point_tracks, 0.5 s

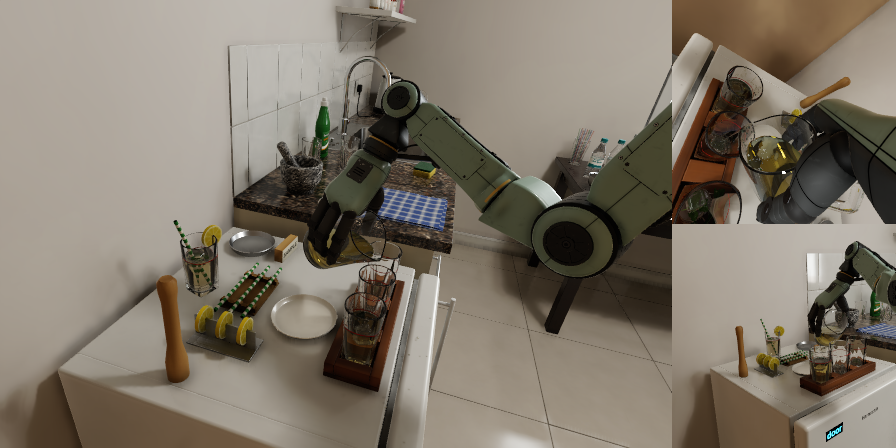R 27 29 749, -12 75 65, -66 42 -62, 91, tips 20 5 149, 28 117 151, 6 112 150, -16 111 146. Camera 527, 9 -89 -45
0: (359.1, 187.2, 0.671)
1: (366.9, 225.7, 0.783)
2: (329.8, 251.7, 0.715)
3: (0.020, 0.005, 0.149)
4: (0.028, 0.117, 0.151)
5: (0.006, 0.112, 0.150)
6: (-0.016, 0.111, 0.146)

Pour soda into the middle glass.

0: (360.1, 185.9, 0.669)
1: (365.0, 226.1, 0.776)
2: (332.9, 248.4, 0.718)
3: (0.021, 0.042, 0.145)
4: (0.028, 0.105, 0.153)
5: (0.004, 0.099, 0.150)
